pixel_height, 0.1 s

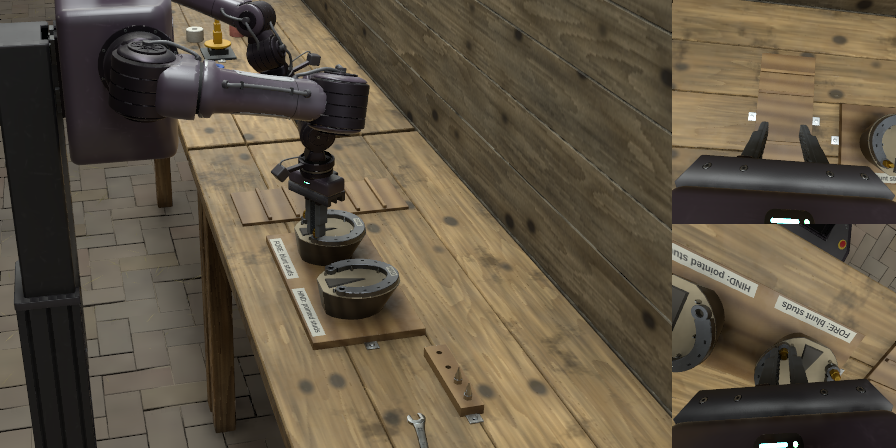R -24 931 1810, 1 100 0, -70 1 71, 12. L -50 860 2130, 41 90 10, 25 -1 -97, 44. Camera 1029, 1 45 89, 100 -2 0

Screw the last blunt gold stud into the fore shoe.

R315228096500500500514 L306133169
